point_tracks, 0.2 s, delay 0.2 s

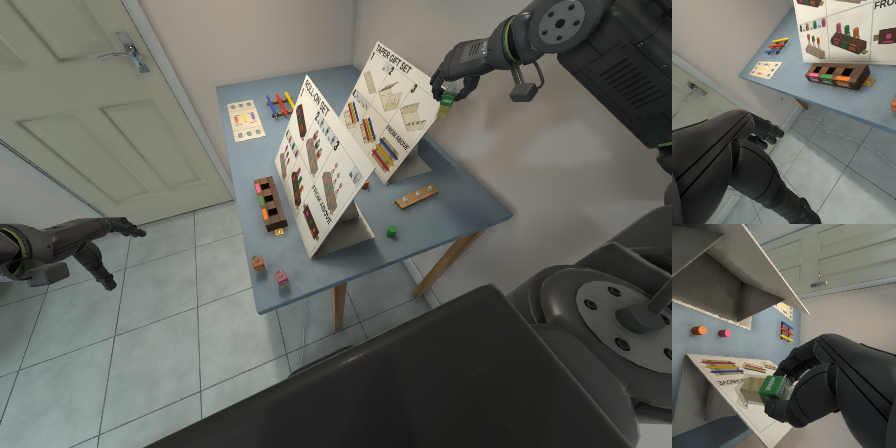R 232 -264 459, 23 7 97, -91 -33 24, 19, tips 12 23 105, 20 55 105, 5 54 106, -9 36 47, -18 35 43. L -365 57 387, 0 58 82, 5 81 -58, 81, tips 13 10 103, 18 -89 104, 3 -90 105, -11 -90 102, -24 -88 86. Base. Camera 540, 0 -58 -82
0: (468.6, 45.2, 0.343)
1: (457.9, 96.1, 0.455)
2: (438.2, 92.3, 0.464)
3: (0.012, 0.023, 0.105)
4: (0.020, 0.055, 0.105)
5: (0.005, 0.054, 0.106)
6: (-0.009, 0.036, 0.047)
7: (-0.018, 0.035, 0.043)
10: (52.3, 213.0, 0.289)
11: (108.2, 284.1, 0.358)
12: (137.2, 231.4, 0.416)
13: (0.013, 0.010, 0.103)
14: (0.018, -0.089, 0.104)
15: (0.003, -0.090, 0.105)
16: (-0.011, -0.090, 0.102)
17: (-0.024, -0.088, 0.086)
base: (0.000, 0.000, 0.000)

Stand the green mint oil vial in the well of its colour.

0: (395.4, 25.0, 0.321)
1: (399.2, 82.9, 0.435)
2: (386.9, 80.6, 0.440)
3: (0.012, 0.037, 0.101)
4: (0.019, 0.049, 0.103)
5: (0.005, 0.046, 0.102)
10: (52.1, 213.1, 0.289)
11: (108.2, 284.1, 0.358)
12: (137.1, 231.4, 0.416)
